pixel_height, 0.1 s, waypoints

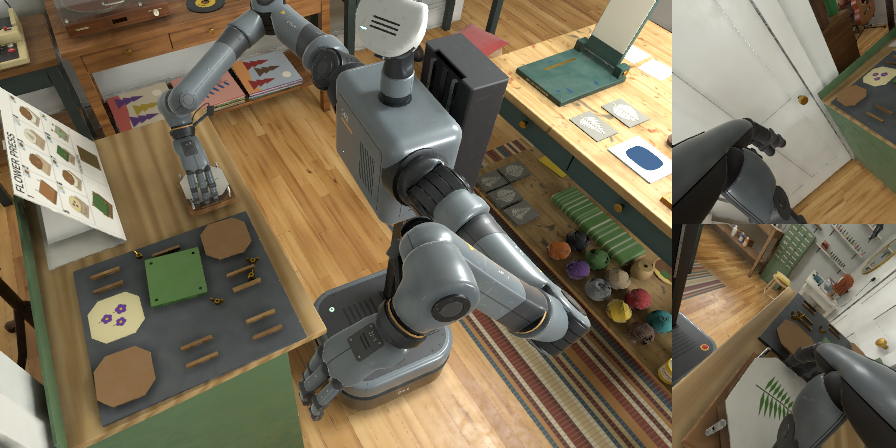R -359 999 938, -4 100 -4, 43 -1 -90, 96, tips 17 -20 118, 30 111 120, 6 112 123, -18 109 120. L 17 679 272, 0 100 0, 92 0 40, 96, tips 17 13 122, 29 -106 123, 6 -107 125, -18 -107 121. Base. Camera 1046, 0 78 62, 100 0 0

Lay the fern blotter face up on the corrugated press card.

R205186031501502500500t499503501i500498502m500497501r500499500 L347373367 B500500500
